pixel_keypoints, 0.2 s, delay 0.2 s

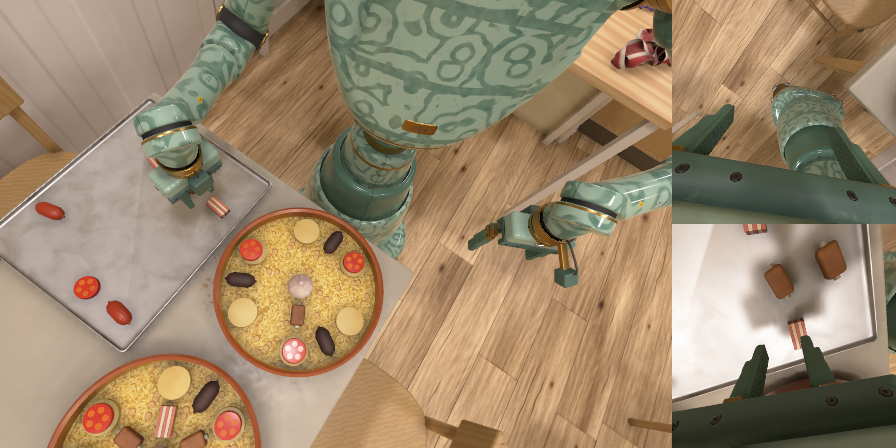R -268 -59 715, -13 35 93, 66 -67 35, 39. L 324 49 714, -16 34 93, -98 -17 -11, 110. Base. Camera 1518, 15 -35 -93

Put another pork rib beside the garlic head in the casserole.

R332384574340447563356416563 L706506500 B500500500
